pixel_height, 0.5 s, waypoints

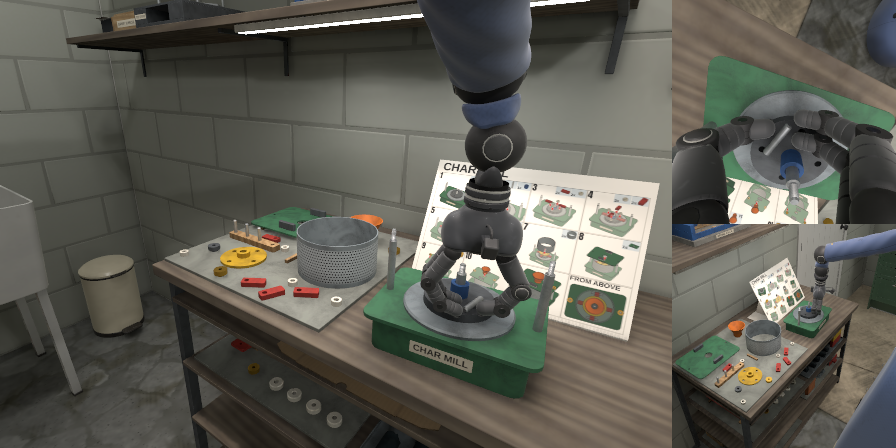R 215 336 510, 0 100 0, -96 0 27, 20, tips 0 -22 159, 15 21 160, -15 21 160. Base. Camera 433, 0 35 94, 100 -1 0

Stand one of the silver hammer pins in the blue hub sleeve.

R467311095501500499490t500505500i500495500m500495500 B500500500
